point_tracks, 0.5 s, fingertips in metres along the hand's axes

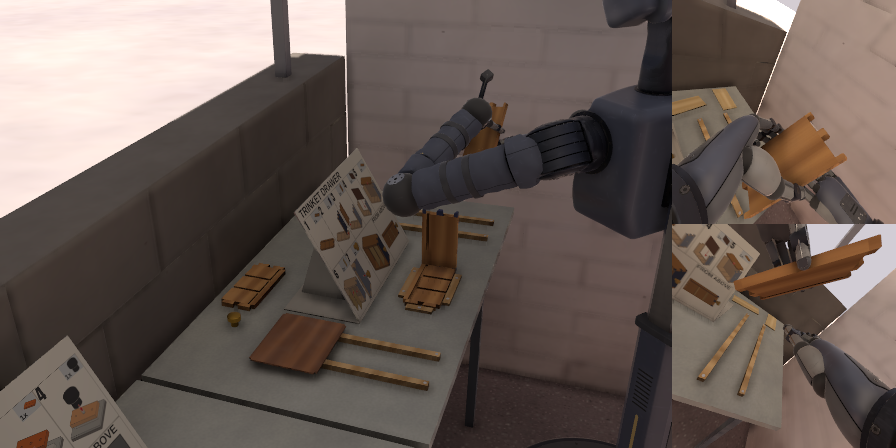R 499 -149 1999, -25 79 56, -85 -46 27, 28, tips 56 104 74, 26 141 100, 4 154 102, -18 145 97, -40 123 85. L 395 -254 1913, 67 21 71, 69 17 -70, 84, tips 15 2 124, 21 -97 126, 4 -97 125, -13 -96 122, -28 -94 107. Base. Camera 946, -3 -89 -45
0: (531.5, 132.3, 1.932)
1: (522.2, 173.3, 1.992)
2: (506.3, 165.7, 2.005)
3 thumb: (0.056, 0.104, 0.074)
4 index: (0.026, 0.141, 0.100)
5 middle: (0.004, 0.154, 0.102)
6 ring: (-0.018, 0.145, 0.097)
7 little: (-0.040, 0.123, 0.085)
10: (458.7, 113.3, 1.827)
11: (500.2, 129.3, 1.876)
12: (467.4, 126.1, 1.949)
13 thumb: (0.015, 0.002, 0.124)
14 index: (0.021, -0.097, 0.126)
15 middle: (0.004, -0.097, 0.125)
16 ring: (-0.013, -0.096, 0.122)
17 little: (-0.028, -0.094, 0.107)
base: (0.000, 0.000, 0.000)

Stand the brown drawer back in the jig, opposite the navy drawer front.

0: (530.5, 132.2, 1.931)
1: (521.3, 173.3, 1.991)
2: (505.4, 165.7, 2.004)
3 thumb: (0.055, 0.104, 0.074)
4 index: (0.026, 0.144, 0.096)
10: (457.7, 113.7, 1.826)
11: (496.8, 129.4, 1.880)
12: (468.7, 126.6, 1.943)
13 thumb: (0.016, -0.025, 0.124)
14 index: (0.021, -0.083, 0.127)
15 middle: (0.004, -0.088, 0.125)
16 ring: (-0.012, -0.092, 0.122)
17 little: (-0.028, -0.094, 0.108)
base: (0.004, 0.000, 0.212)
